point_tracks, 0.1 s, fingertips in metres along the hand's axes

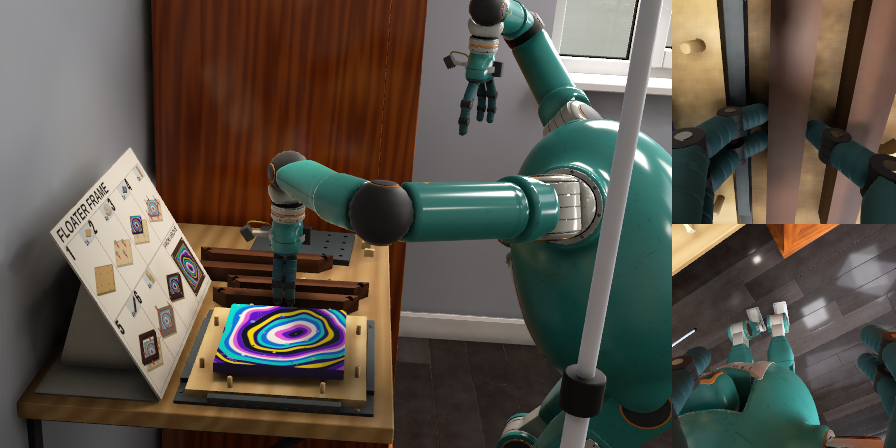R 293 -216 1838, -5 93 37, 49 -30 82, 113, tips 0 -65 145, 12 64 147, -12 65 146. L -93 127 1594, -5 93 36, 4 -36 93, 26, tips 0 24 146, 12 -19 147, -12 -19 147. Base. Camera 736, 5 -93 -36
0: (480.3, 63.8, 1.795)
1: (462.3, 126.9, 1.784)
2: (484.6, 114.3, 1.893)
3 thumb: (0.000, -0.065, 0.145)
4 index: (0.012, 0.064, 0.147)
5 middle: (-0.012, 0.065, 0.146)
10: (286.4, 231.5, 1.550)
11: (285.4, 286.8, 1.616)
12: (283.1, 297.8, 1.573)
13 thumb: (0.000, 0.024, 0.146)
14 index: (0.012, -0.019, 0.147)
15 middle: (-0.012, -0.019, 0.147)
base: (0.000, 0.000, 0.000)

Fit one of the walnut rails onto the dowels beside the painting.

0: (480.3, 63.8, 1.794)
1: (462.4, 126.9, 1.784)
2: (484.7, 114.4, 1.893)
10: (286.4, 231.5, 1.551)
11: (285.0, 289.0, 1.607)
12: (283.6, 295.6, 1.581)
13 thumb: (0.000, -0.002, 0.135)
14 index: (0.012, -0.002, 0.140)
15 middle: (-0.012, -0.005, 0.141)
